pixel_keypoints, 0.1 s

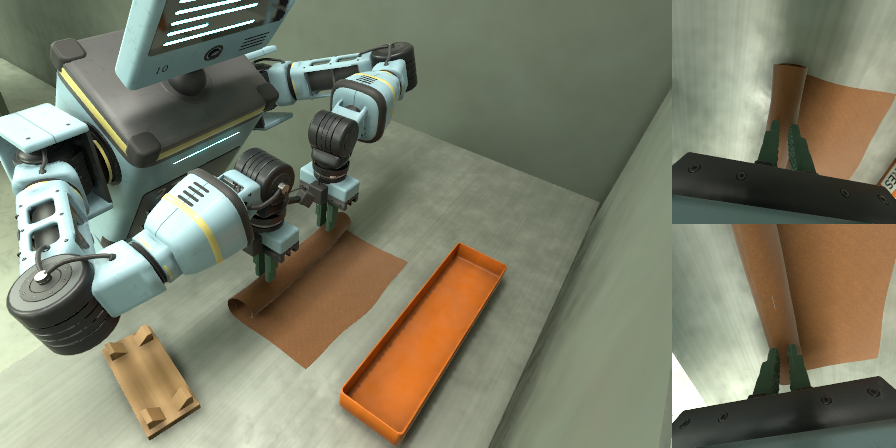R -127 86 819, -9 76 64, 81 43 -40, 13. L -21 -4 938, -8 76 65, 80 44 -41, 13. Base. Camera 667, 8 -76 -64

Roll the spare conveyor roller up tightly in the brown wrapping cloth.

R420489515415558514428570514 L485422513 B500500500
